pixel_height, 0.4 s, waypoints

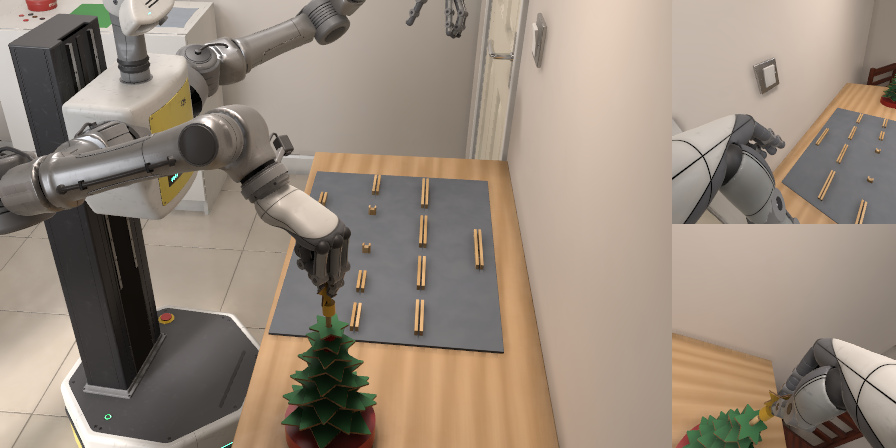R -17 603 761, 9 99 -11, 81 -14 -58, 0, tips 18 46 134, 18 58 135, 7 49 68, -11 47 60. L 214 543 1654, -28 90 -32, -74 0 67, 104, tips 9 10 133, 25 -112 135, 6 -113 135, -11 -113 131. Base. Camera 893, 0 55 83, 100 1 0

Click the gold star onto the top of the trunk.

R325283290501500503500t504531483i506470483m500500501r500500500 L429024350m500500500 B500501500
